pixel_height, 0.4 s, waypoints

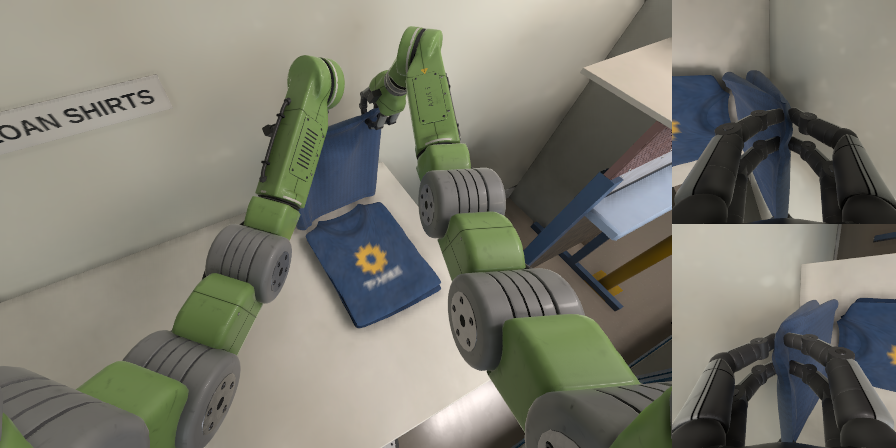R 94 530 697, -23 87 44, 40 50 -77, 2, tips 18 -11 145, 18 7 143, -18 9 144, -18 -10 145. L -90 530 601, -23 87 44, -40 -50 77, 0, tips 19 10 145, 18 -6 144, -18 -8 144, -18 9 145. Base. Head 0 56. Camera 872, 0 83 56, 100 0 0

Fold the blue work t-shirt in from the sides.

R375121335498500499498t501522489i500474484m500470482r500532480 L301147336498500499499t499478488i500528482m500529481r500469482 B500500500 E499500
